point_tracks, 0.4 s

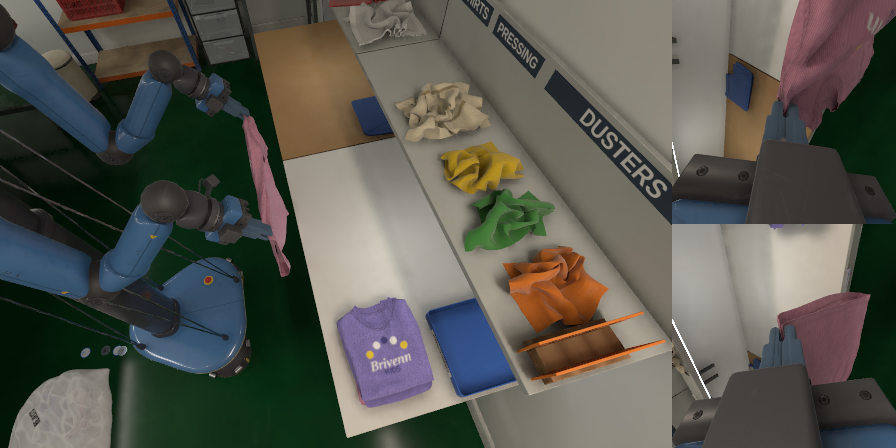R -163 18 739, 64 26 72, -68 63 38, 4. L -271 -324 947, 65 26 72, -71 56 43, 4. Base. Camera 1002, -3 -51 -86
0: (216.1, 216.5, 0.652)
1: (266.9, 227.7, 0.734)
2: (260.7, 234.1, 0.743)
10: (204.1, 89.7, 0.861)
11: (240.1, 115.3, 0.952)
12: (244.9, 109.5, 0.941)
base: (0.000, 0.000, 0.000)

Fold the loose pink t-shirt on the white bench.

0: (228.0, 233.4, 0.711)
1: (273.5, 242.2, 0.793)
2: (267.3, 248.3, 0.803)
10: (213.8, 110.1, 0.920)
11: (246.7, 132.4, 1.011)
12: (250.6, 128.1, 1.003)
